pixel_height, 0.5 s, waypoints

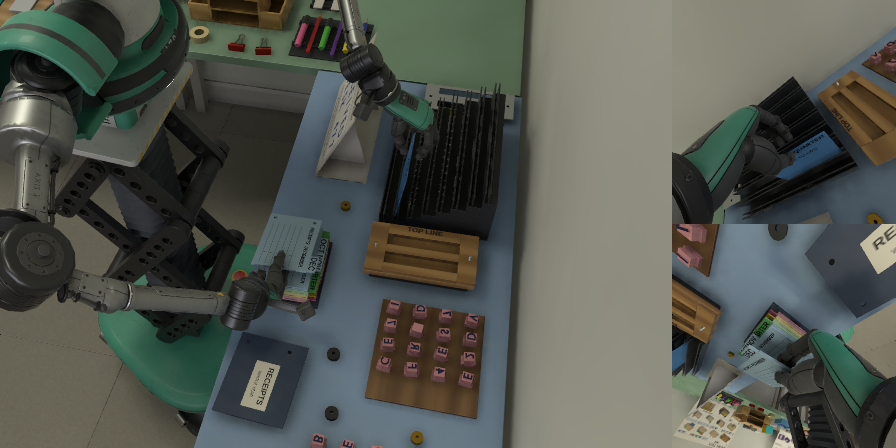R -101 1078 750, 19 12 97, -4 99 -11, 0, tips 15 39 124, 23 53 125, 6 54 125, -10 42 56, -22 41 51. L 156 1023 981, 4 100 -1, -98 4 20, 15, tips 15 -31 125, 24 -62 125, 6 -61 125, -10 -40 66, -21 -39 59. Base. Camera 1184, 0 79 61, 100 0 0

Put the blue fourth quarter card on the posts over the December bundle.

R281260099489500503500t501513496i498493498m500494497r499500500l500500500 L404157134500500500485t500491500i500508500m501509500r500500500l500500500 B500500500
